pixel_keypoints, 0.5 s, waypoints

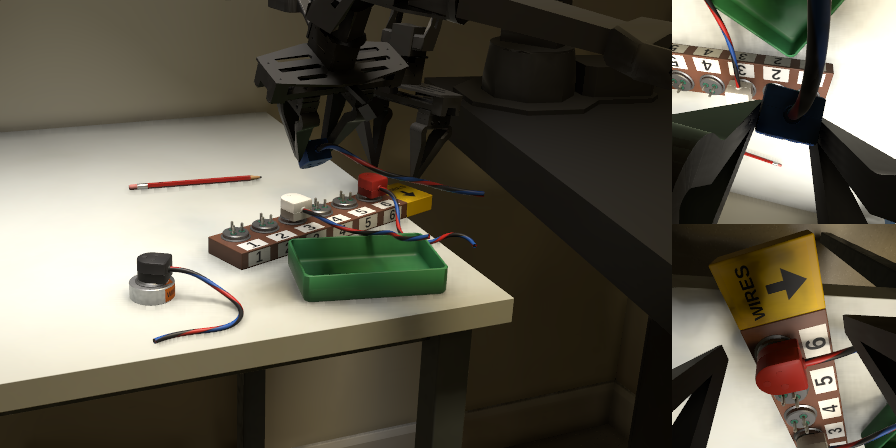R 70 -72 1268, -15 96 26, 67 29 -68, 66. L -25 -79 1046, -25 71 65, -83 18 -52, 27. Camera 451, 3 -93 -36

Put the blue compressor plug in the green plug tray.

R568292505527422505577450505 L511308521464449523499438520
